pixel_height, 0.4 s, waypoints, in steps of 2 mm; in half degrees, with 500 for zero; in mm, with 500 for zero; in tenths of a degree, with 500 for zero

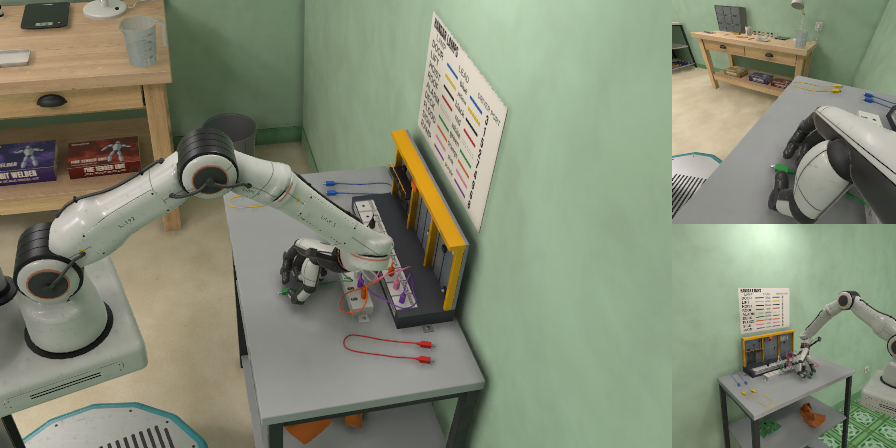R -64 1225 1178, -47 87 -15, -30 0 95, 11, tips 24 44 154, 25 90 156, 9 62 105, -14 57 94, -31 56 85. Base. Camera 2033, 3 65 76, 100 -4 0

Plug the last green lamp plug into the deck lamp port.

R285293398500500500500t500500500i500500500m500500500r500500500l501500499 B500500500
